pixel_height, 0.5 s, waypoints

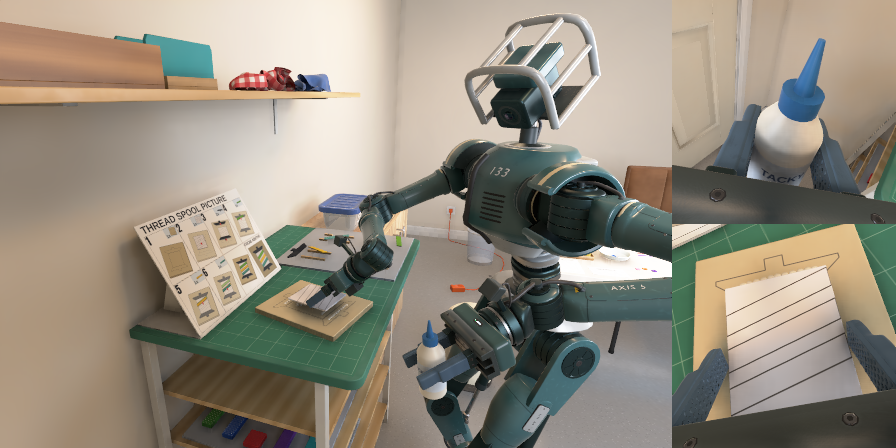R -34 495 939, -62 69 38, 53 1 85, 99. L 120 378 486, -90 38 -23, -25 0 97, 38. Base. Camera 550, 0 31 95, 100 0 0

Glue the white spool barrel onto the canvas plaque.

R319299036500501500490 L418368172500500500490
